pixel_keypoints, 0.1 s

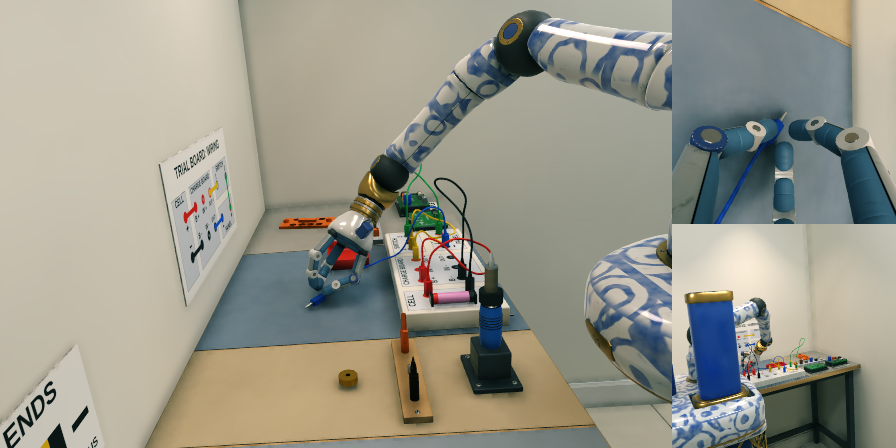R -29 112 948, -52 84 -15, -82 -44 37, 13, tips 0 -15 144, 12 7 144, -13 7 144. Base. Camera 1234, -8 -95 -31

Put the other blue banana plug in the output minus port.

R515510503491600501473584502t500495502i506503503m495503503 B500500500
